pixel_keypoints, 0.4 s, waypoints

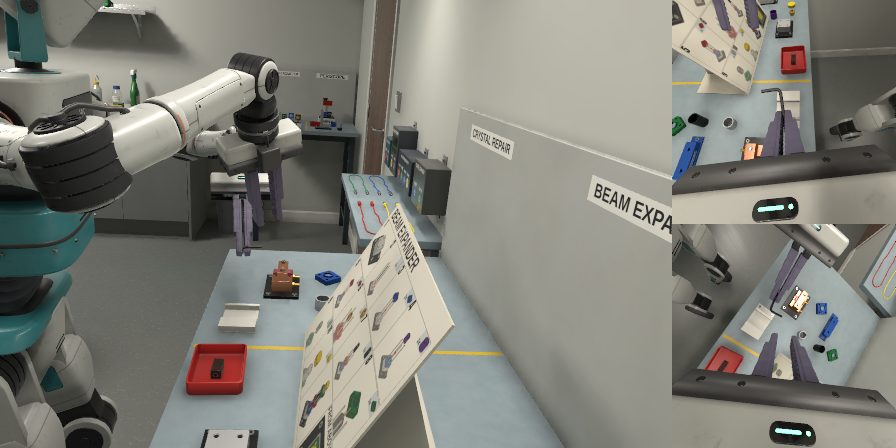R -122 -17 902, 0 76 66, 86 -33 38, 24. L -187 51 1025, 10 91 -40, -98 1 -22, 4. Base. Camera 497, 6 -95 -31

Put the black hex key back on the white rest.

R421413432424508438447512402 L394481413390573458399573457 B500500500
